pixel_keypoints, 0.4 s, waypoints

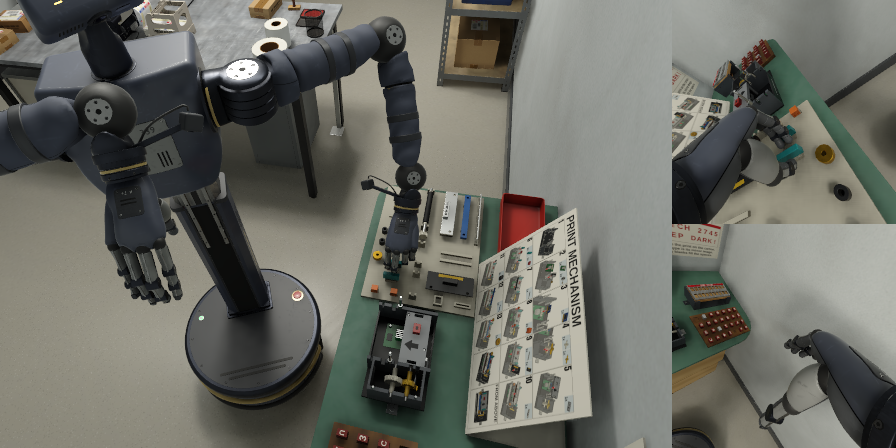R -242 53 674, 8 61 79, 22 76 -61, 96, tips 15 -12 123, 21 106 124, 4 106 125, -13 107 122, -28 104 102. L 146 93 1159, 5 67 74, 25 -72 64, 22, tips 15 -28 124, 24 -66 126, 7 -65 126, -10 -40 66, -22 -39 60. Base. Camera 1020, -8 -61 -79

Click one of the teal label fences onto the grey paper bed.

R303474500t500500500 L558506501558547496556560505t500491501i500510500m500510500l501500500 B500500500
